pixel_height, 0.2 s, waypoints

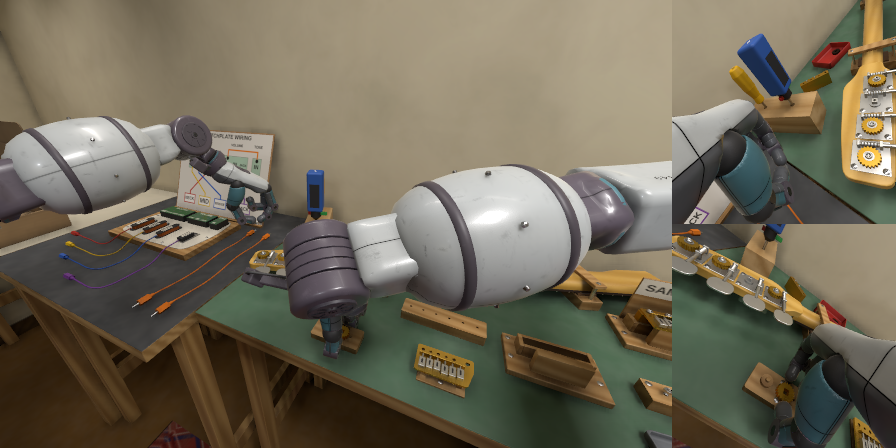R 14 386 340, 1 100 -1, 38 1 93, 18, tips 24 31 134, 26 85 135, 9 54 93. L -211 302 630, 1 100 0, -82 1 -57, 0, tips 24 -47 133, 27 -69 136, 9 -55 84. Base. Head -1 26. Camera 399, 0 44 90, 100 0 0

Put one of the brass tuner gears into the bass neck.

R343333013500500500496t500503500i500496500m500500500 L256222097500500500501t501496498i501502499m500500500 B500500500 E501500
